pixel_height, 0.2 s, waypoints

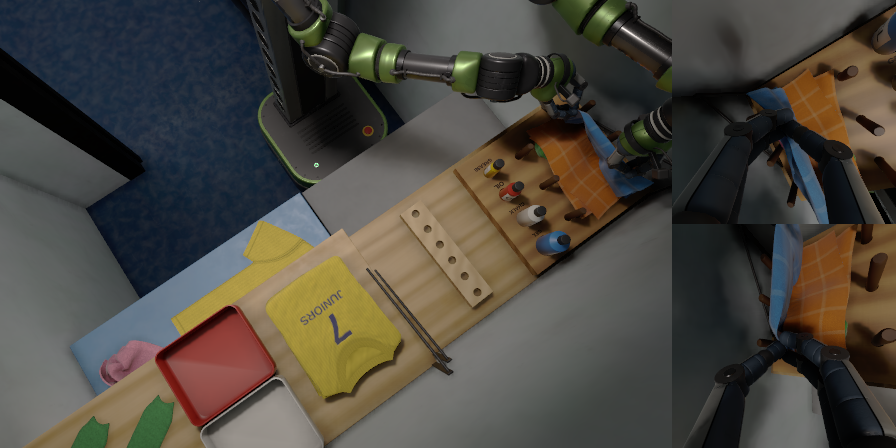R 498 906 427, 67 72 -19, -67 48 -57, 0, tips 0 -7 146, 12 4 147, -12 4 148. L 598 892 285, 30 93 -19, -95 30 -4, 0, tips 0 5 145, 12 1 146, -12 -5 147. Base. Camera 1376, 0 98 19, 100 0 0

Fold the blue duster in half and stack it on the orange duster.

R574102465500500499500t500524486i500483491m500480489 L629165477500500499500t500479488i500514492m500517491 B500500500
